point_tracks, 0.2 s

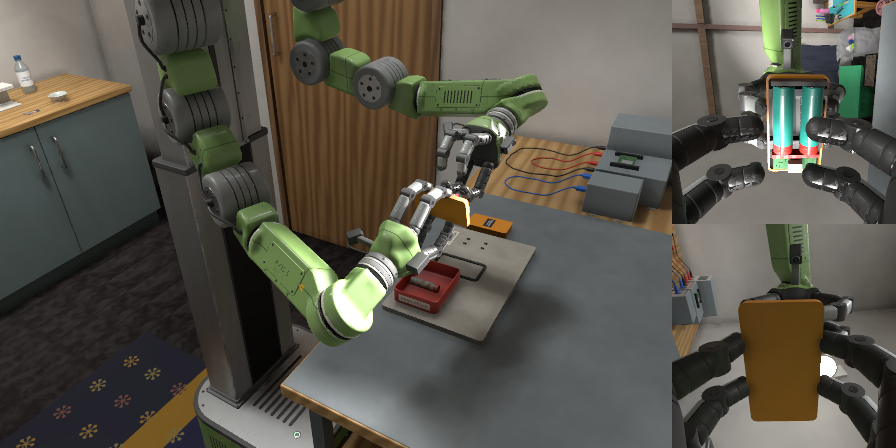R 165 -29 864, 64 -62 46, -23 -72 -65, 47, tips 19 -32 145, 18 31 145, -18 31 145, -18 -33 145. L 189 -70 883, -62 65 -43, 26 70 67, 26, tips 18 21 131, 18 -21 131, -18 -21 131, -18 21 131. Base. Camera 750, -6 -85 -53
0: (393.0, 252.6, 0.810)
1: (438.6, 220.2, 0.886)
2: (434.2, 189.5, 0.842)
3: (0.019, -0.032, 0.145)
4: (0.018, 0.031, 0.145)
5: (-0.018, 0.031, 0.145)
6: (-0.018, -0.033, 0.145)
10: (484.5, 139.2, 0.935)
11: (450.0, 191.3, 0.898)
12: (446.8, 170.7, 0.868)
13: (0.018, 0.021, 0.131)
14: (0.018, -0.021, 0.131)
15: (-0.018, -0.021, 0.131)
16: (-0.018, 0.021, 0.131)
base: (0.000, 0.000, 0.000)

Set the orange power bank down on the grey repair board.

0: (392.9, 252.6, 0.809)
1: (438.0, 216.7, 0.881)
2: (434.6, 193.1, 0.847)
3: (0.019, 0.016, 0.119)
4: (0.018, -0.030, 0.102)
5: (-0.018, -0.030, 0.102)
6: (-0.019, 0.030, 0.102)
10: (484.2, 139.1, 0.935)
11: (449.8, 191.4, 0.899)
12: (446.5, 170.5, 0.868)
13: (0.018, 0.022, 0.132)
14: (0.018, -0.022, 0.131)
15: (-0.018, -0.022, 0.132)
16: (-0.018, 0.022, 0.132)
